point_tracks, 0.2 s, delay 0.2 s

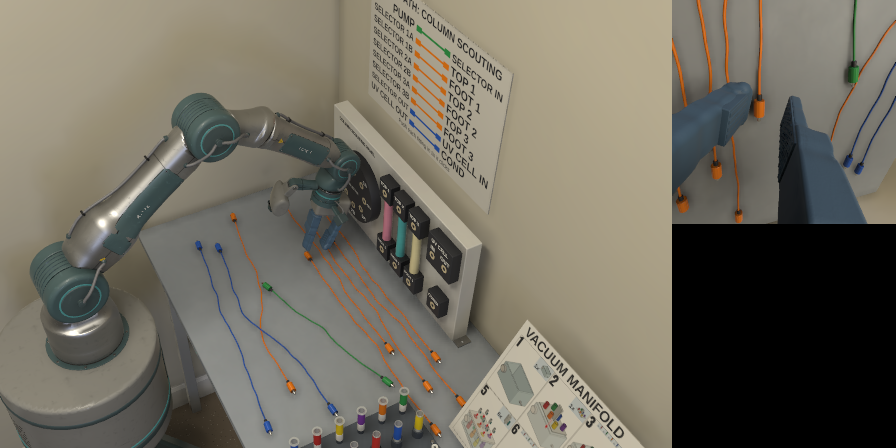R -64 48 1952, -29 78 55, -91 -4 -41, 30. Base. Camera 1451, 0 -73 -69
0: (322.4, 203.5, 1.886)
1: (318.0, 242.9, 1.963)
2: (299.2, 242.2, 1.942)
base: (0.000, 0.000, 0.000)

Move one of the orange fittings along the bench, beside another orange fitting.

0: (324.3, 211.5, 1.920)
1: (318.1, 249.4, 1.998)
2: (300.7, 250.1, 1.972)
